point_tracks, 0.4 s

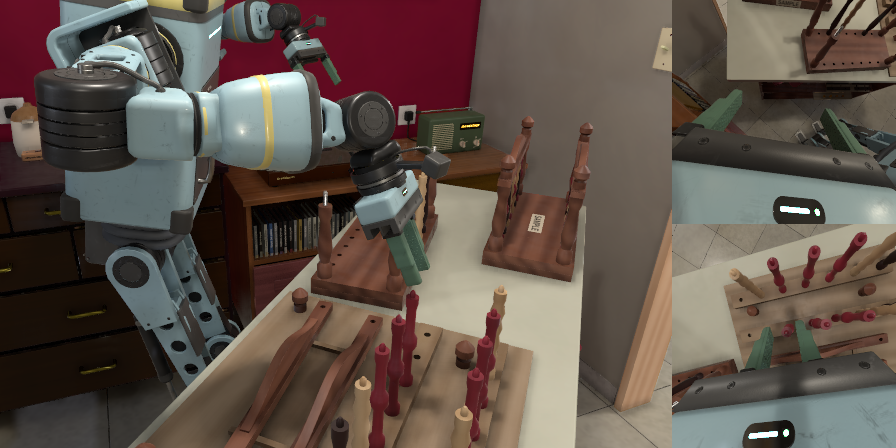R 107 60 746, 38 90 24, -39 38 -84, 32. L -35 -382 1509, 51 86 -2, -59 33 -74, 110. Base. Camera 585, 2 -91 -42
0: (383.1, 186.0, 0.718)
1: (420.1, 259.3, 0.768)
2: (409.7, 277.0, 0.724)
10: (299.7, 43.8, 1.512)
11: (307.0, 85.3, 1.461)
12: (336.3, 78.5, 1.557)
base: (0.000, 0.000, 0.000)

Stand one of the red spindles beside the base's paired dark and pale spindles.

0: (382.9, 193.7, 0.722)
1: (419.9, 266.2, 0.772)
2: (409.4, 284.1, 0.728)
10: (299.8, 43.8, 1.512)
11: (307.2, 85.2, 1.461)
12: (336.4, 78.4, 1.557)
